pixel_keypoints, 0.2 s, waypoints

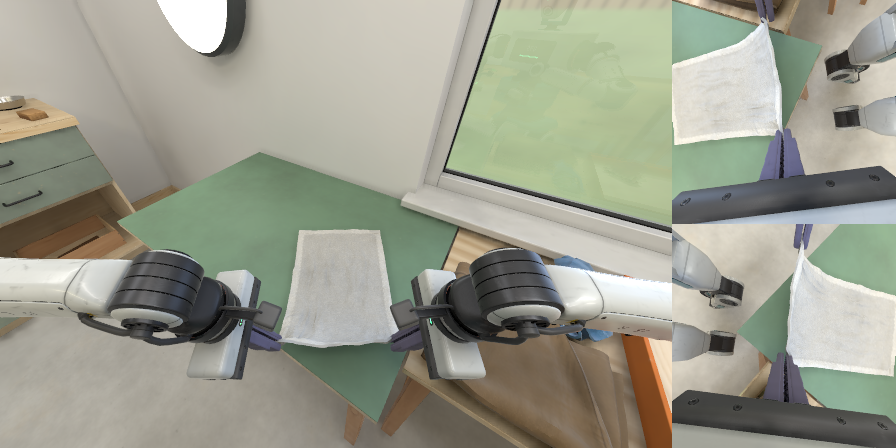R 112 212 433, -21 59 78, 0 -80 60, 3. L -114 213 435, 21 58 79, 0 80 -59, 3. Base. Head 0 41. Camera 531, 0 -75 -66

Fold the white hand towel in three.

R600680470564716468562699463 L398679474433714469435698465 B500500500
